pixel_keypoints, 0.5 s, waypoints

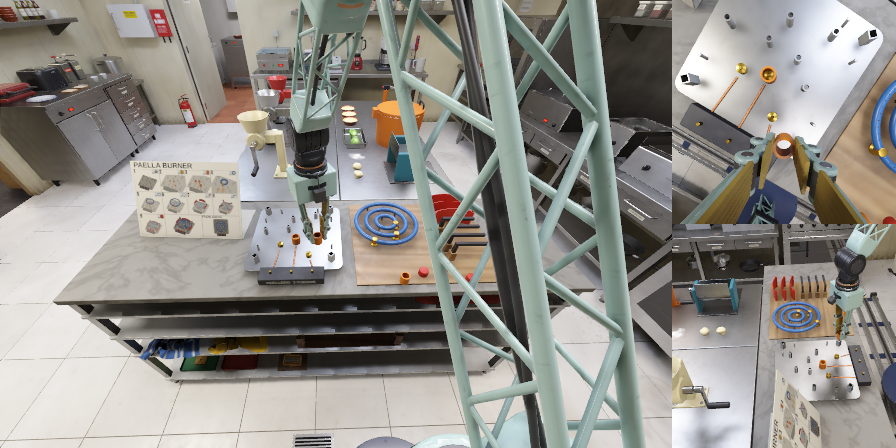R -62 32 828, 2 75 67, 90 -30 31, 30. Camera 726, 0 -75 -67

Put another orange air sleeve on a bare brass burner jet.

R469485559468527559473524547
